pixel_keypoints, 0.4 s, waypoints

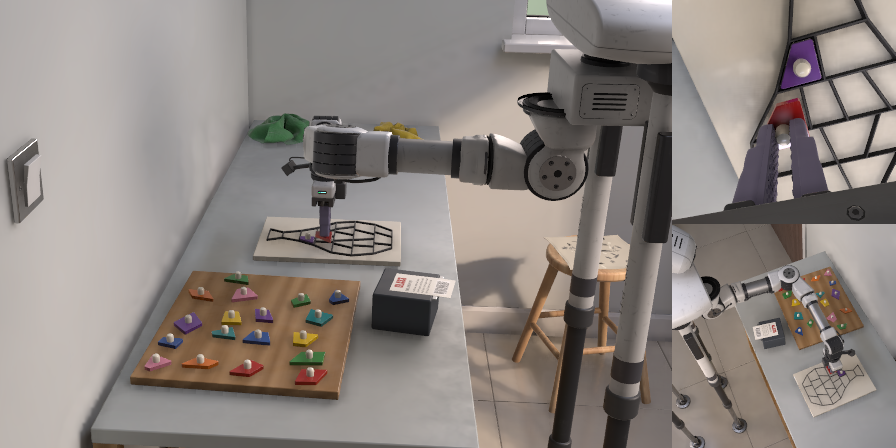R -24 11 2067, -1 92 38, 10 -38 92, 11. Base. Camera 851, 2 -92 -38

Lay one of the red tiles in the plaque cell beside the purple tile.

R489440503487520505489513502 B500500500
